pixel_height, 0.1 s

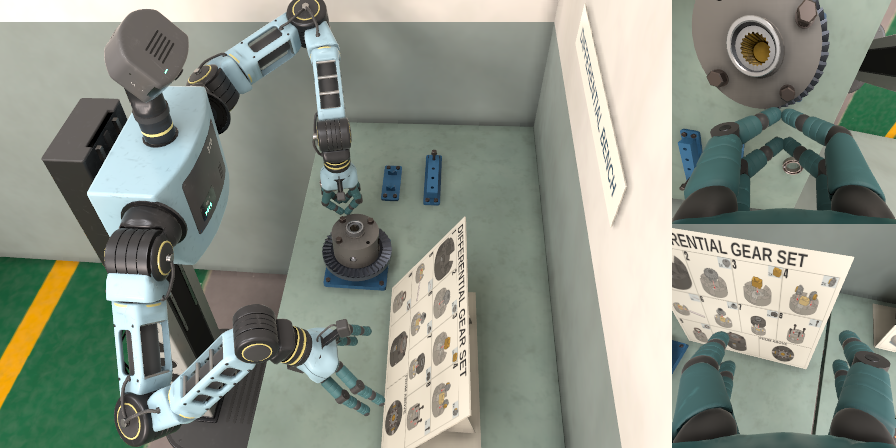R -33 960 517, 71 70 8, 13 -1 -99, 112, tips 18 -66 131, 19 65 131, -19 65 132, -19 -66 131. L -76 1089 1019, 0 100 1, -100 1 -7, 0, tips 18 5 127, 19 -10 130, -19 -7 129, -19 5 128. Base. Camera 1223, -6 75 66, 100 8 0

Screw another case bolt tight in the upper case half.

R363373260501500500499t500500500i500500500m500500500r500500500 L346210135499581500500t500499500i500514494m500509496r500491496 B500500498
